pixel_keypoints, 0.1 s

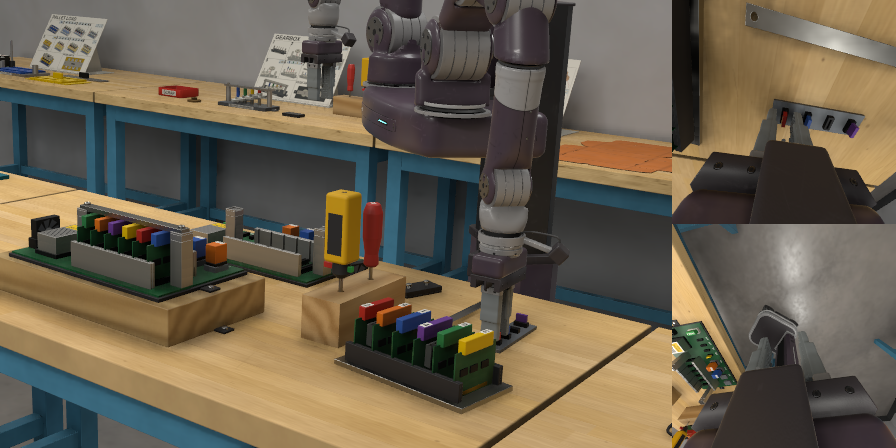R -36 -300 2369, -4 97 24, 59 -17 79, 40. L 242 160 1564, -3 97 23, 56 -18 81, 22. Base. Camera 1415, 4 -97 -24

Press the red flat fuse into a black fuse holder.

R486227500476307500491304500 L662542500659652494654658506 B500500500
